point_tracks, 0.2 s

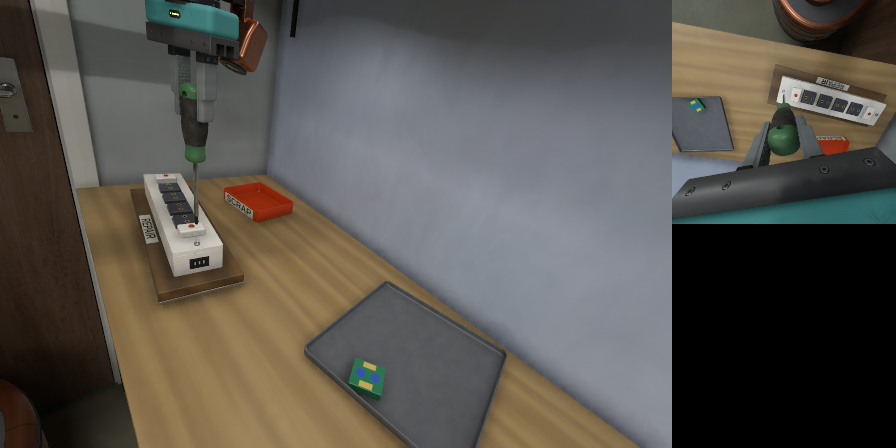R -197 -160 420, -19 87 45, -87 -36 33, 33. Camera 389, 19 -87 -45
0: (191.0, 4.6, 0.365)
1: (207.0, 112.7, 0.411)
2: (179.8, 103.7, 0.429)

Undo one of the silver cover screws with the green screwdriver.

0: (190.5, 4.6, 0.365)
1: (195.1, 111.6, 0.404)
2: (190.6, 105.0, 0.436)
